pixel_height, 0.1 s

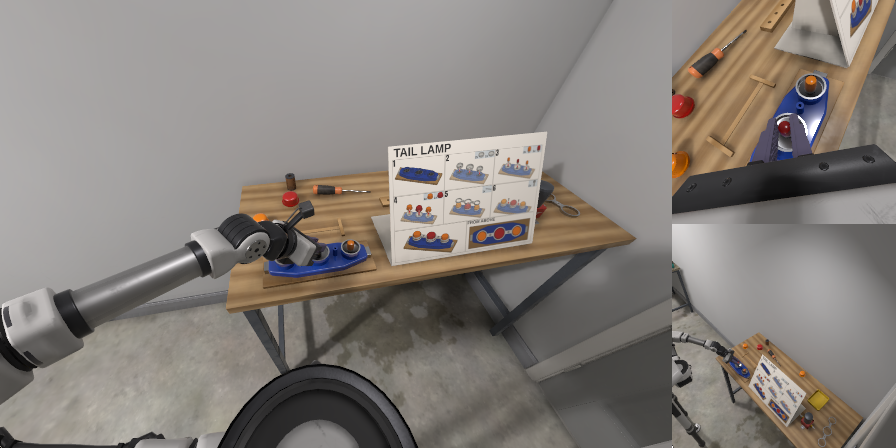R -46 457 380, 47 71 53, 75 0 -66, 17. Base. Camera 538, 0 71 70, 100 0 0

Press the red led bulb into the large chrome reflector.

R317246071500500500491 B500500500
